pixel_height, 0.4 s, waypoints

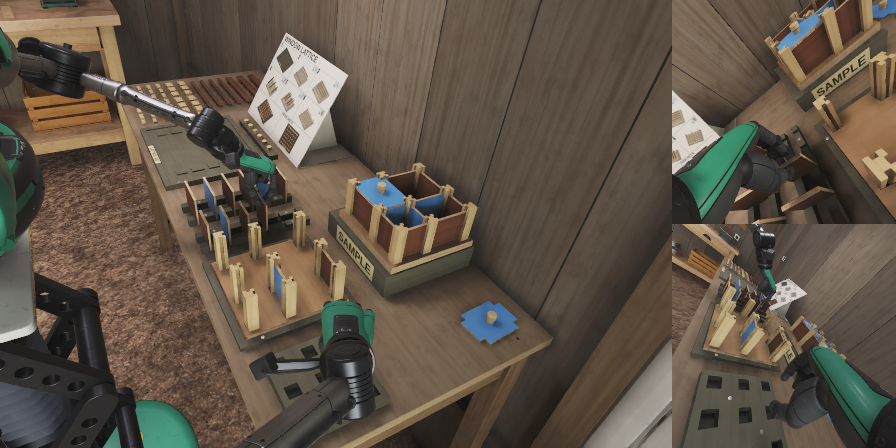R 34 591 458, 1 94 35, 1 -35 94, 19, tips 15 23 125, 15 71 125, 6 43 74, -10 41 66, -21 39 59. L -134 614 872, 0 100 0, -88 0 -48, 1, tips 15 -39 125, 24 -55 125, 7 -55 125, -10 -40 61, -21 -40 55. Base. Camera 703, 4 61 79, 100 -6 0

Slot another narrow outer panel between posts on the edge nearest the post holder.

R332341112500500500501t500500500i500500500m500500500l500500499 L260181143497521509499t502485495i499507497m499508496r500499497l500499498 B500500500
